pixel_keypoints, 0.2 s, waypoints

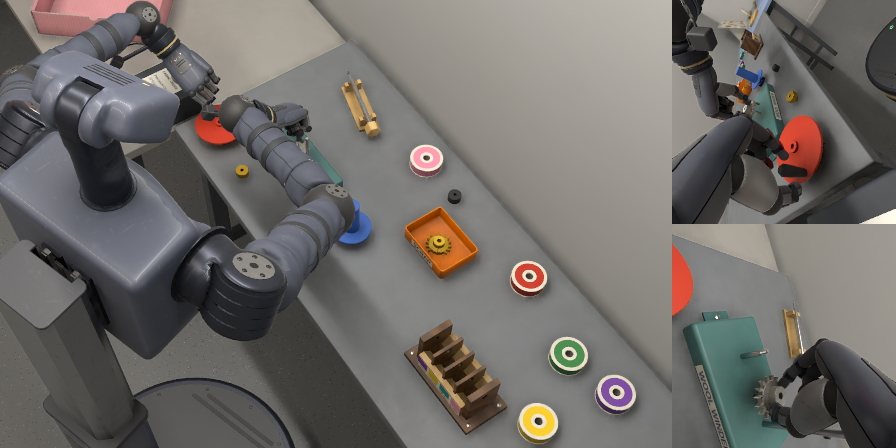R -83 -166 2073, 35 63 69, 44 -76 47, 9, tips 14 29 124, 16 62 125, 7 45 63, -10 43 56, -22 42 51. L -283 -267 2154, 33 40 86, -58 -63 51, 17, tips 15 -24 125, 15 -70 126, 7 -44 74, -10 -40 66, -21 -39 60. Base. Camera 1732, 0 -54 -84

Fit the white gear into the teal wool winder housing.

R438318500457386501462376499t502516495i503485494m500500500r500499500l500500500 L344271500366308499372321501t500501500i500500500m500500499r500500499l500500500 B500500500
